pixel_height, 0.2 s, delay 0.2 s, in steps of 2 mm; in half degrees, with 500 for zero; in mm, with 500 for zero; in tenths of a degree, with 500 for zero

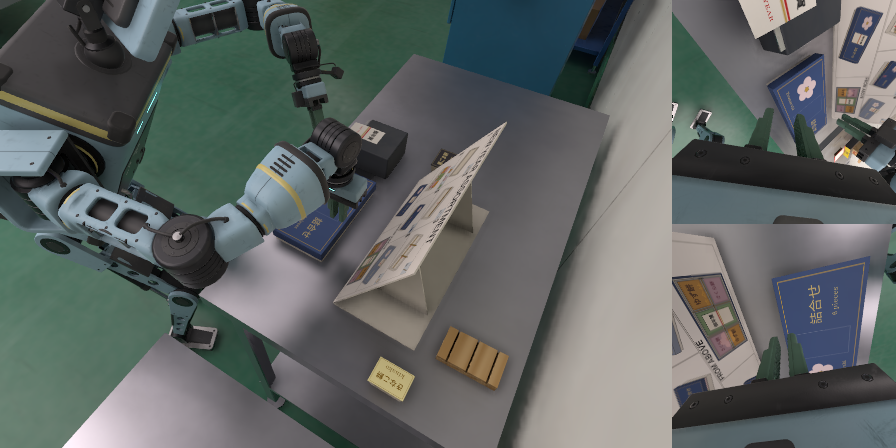R 3 725 576, 2 100 2, -86 1 51, 12. L -40 710 816, 22 81 -54, 29 -58 -76, 30. Base. Camera 1677, 0 80 60, 100 0 0

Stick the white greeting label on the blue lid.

R337215473500502500500 L332118486474455483500 B500500500
